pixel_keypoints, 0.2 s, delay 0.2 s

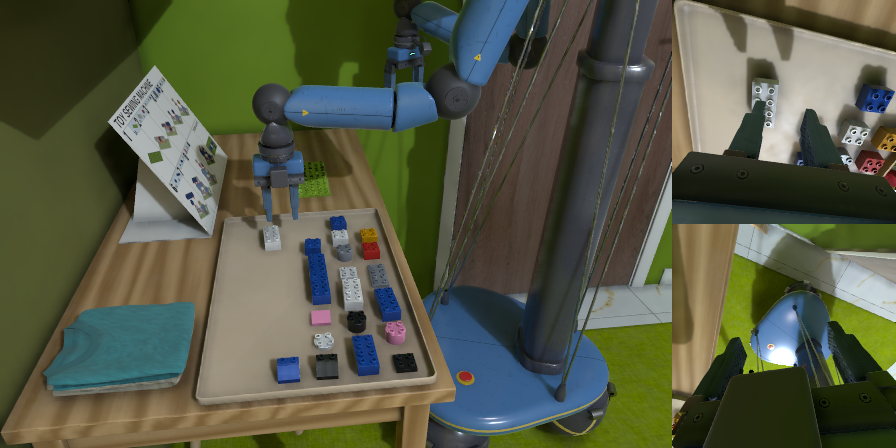R 189 -369 1426, 2 86 51, 78 -33 53, 94. L -109 -23 1032, 2 86 51, 99 -8 10, 41. Base. Camera 574, -2 -86 -51

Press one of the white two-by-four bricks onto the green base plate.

R568236500 L428408492448488493418492491 B500500500
